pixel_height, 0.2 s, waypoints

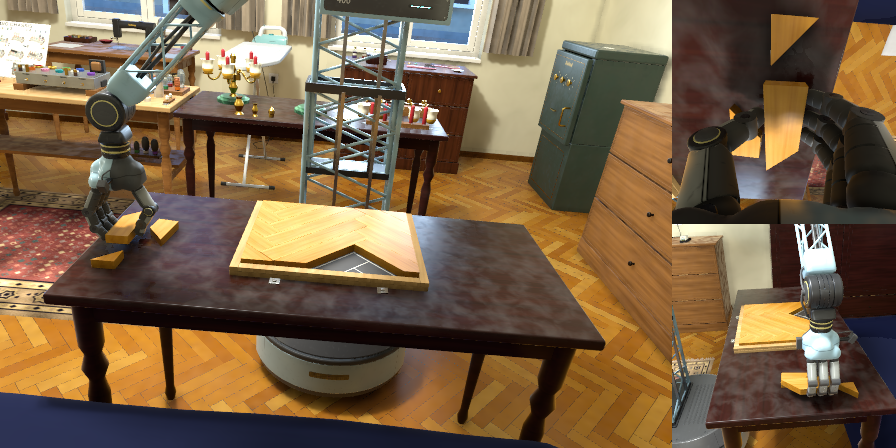R -453 562 1067, 0 100 0, -100 0 2, 46, tips 0 -36 175, 30 34 178, 0 34 178, -30 34 178. Camera 612, 4 43 90, 100 -8 0

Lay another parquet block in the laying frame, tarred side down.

R133215080500488498485t500514497i500492499m500492499r500492499
